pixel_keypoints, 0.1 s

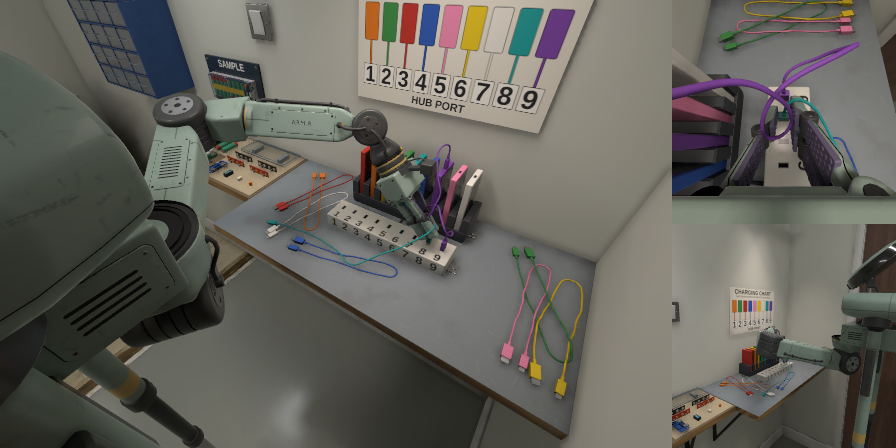R 199 9 665, 54 81 22, -59 55 -58, 15. Base. Camera 534, -4 -75 -66

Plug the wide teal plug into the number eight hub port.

R563439509593504505587514513 B500500500
